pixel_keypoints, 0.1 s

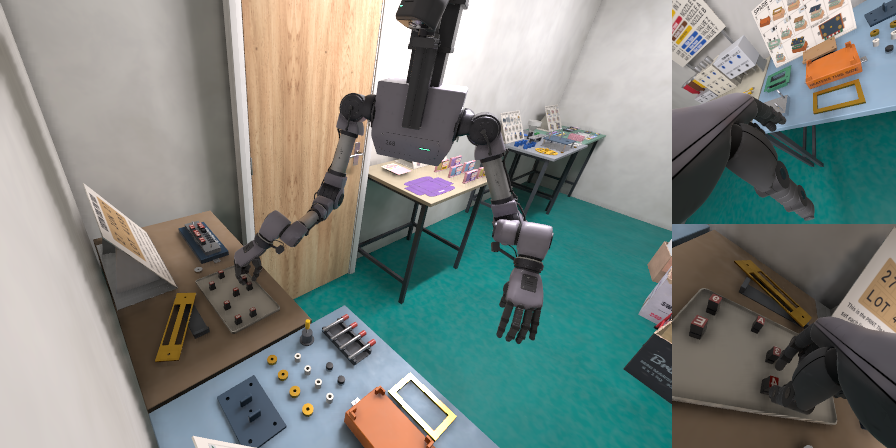R -301 189 1097, -8 86 51, -90 15 -40, 10, tips 15 29 124, 22 65 125, 5 43 74, -11 40 66, -27 37 59. L 435 245 828, -8 86 51, 38 -45 81, 96, tips 15 12 123, 26 -105 124, 5 -106 125, -16 -106 122, -40 -102 103. Base. Camera 795, 8 -86 -51

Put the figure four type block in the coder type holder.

R410540503415581501410583505t500504500i500496500m500500499r500500500l500500500 L683587500 B500500500
